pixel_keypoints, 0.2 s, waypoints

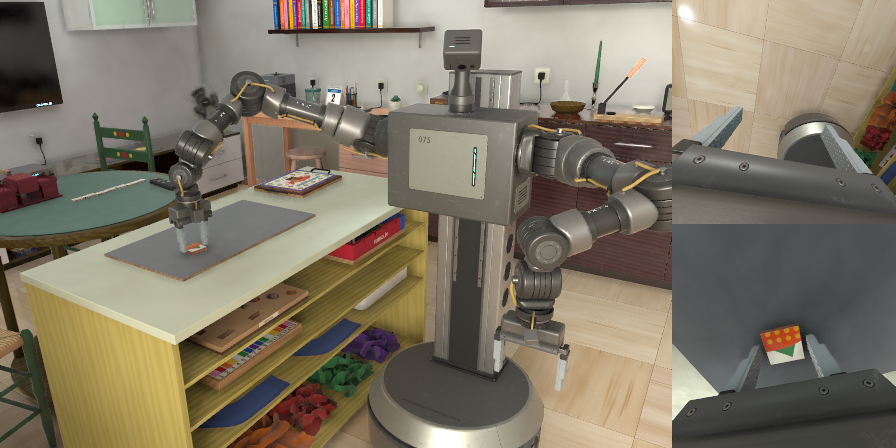R -404 57 1638, 3 94 35, 69 -27 67, 61. L 385 300 1152, 3 94 35, -83 -17 54, 110. Base. Camera 1375, -3 -94 -34

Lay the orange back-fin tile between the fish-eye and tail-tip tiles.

R354469500352532508364525492 L695643500 B500500500
